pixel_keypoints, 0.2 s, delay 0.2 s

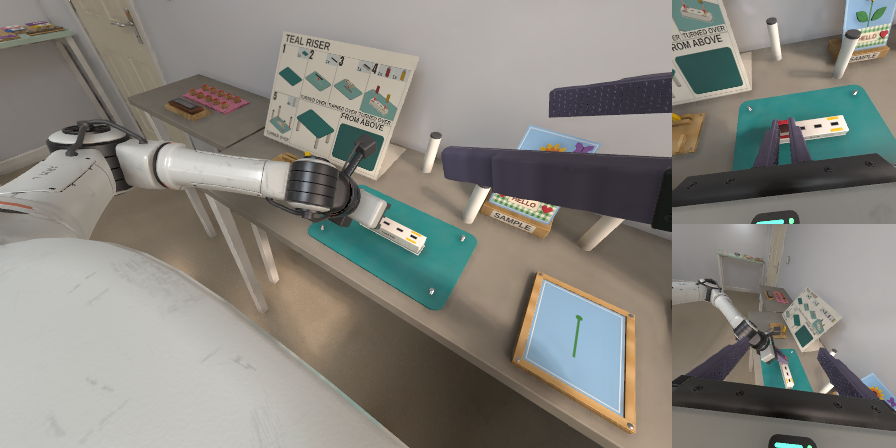R 151 -78 228, -46 -28 84, 83 -47 30, 128. L 83 -32 588, 44 7 90, 79 45 -42, 16. Base. Camera 460, 0 -68 -73

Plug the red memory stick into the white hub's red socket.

R900355500 L516463497550485489527466506 B500500500
